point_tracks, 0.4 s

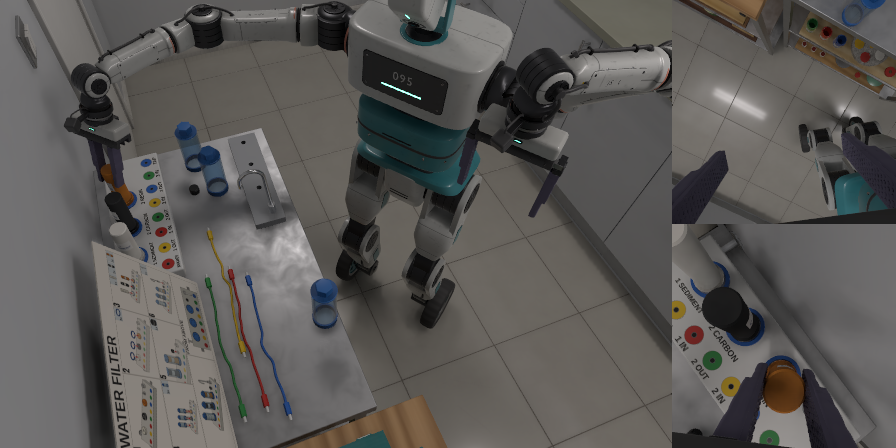R -556 -113 1287, -11 76 64, -91 -34 24, 38. L 295 -58 946, 0 58 81, -84 -45 32, 128. Base. Camera 1962, 0 -58 -81
0: (101.3, 135.5, 1.210)
1: (119.5, 181.2, 1.280)
2: (100.7, 173.8, 1.294)
10: (515.8, 144.5, 0.849)
11: (460.0, 174.2, 0.970)
12: (536.3, 208.9, 0.922)
base: (0.000, 0.000, 0.000)

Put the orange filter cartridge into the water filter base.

0: (100.7, 134.1, 1.207)
1: (117.4, 179.3, 1.278)
2: (101.8, 173.3, 1.290)
10: (516.2, 144.0, 0.848)
11: (460.3, 173.8, 0.970)
12: (536.6, 208.4, 0.922)
